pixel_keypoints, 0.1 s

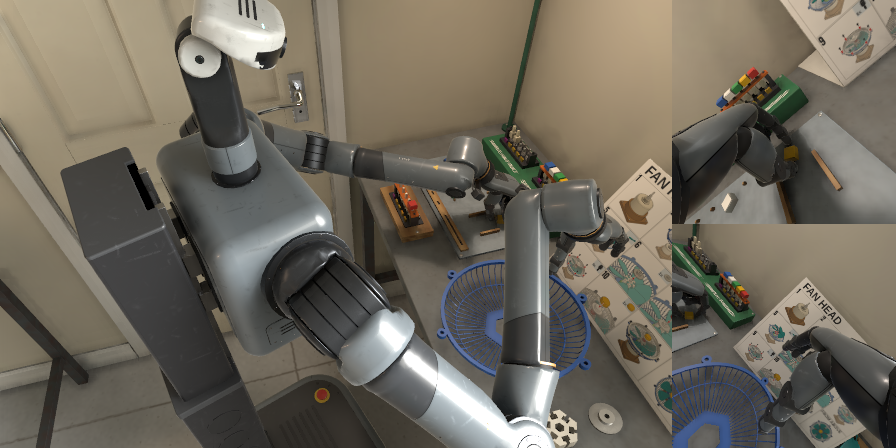R 438 55 885, 7 69 72, 86 -41 31, 96, tips 17 -13 122, 29 106 123, 6 107 125, -18 107 121. L 411 -23 1208, 11 70 71, -98 18 -2, 14, tips 16 -25 123, 25 -68 125, 6 -44 75, -13 -40 66. Base. Camera 897, -7 -69 -72

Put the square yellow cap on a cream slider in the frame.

R759473500 L670430501658487501669484501t501497499i500503499m500500500r500500500 B500500500
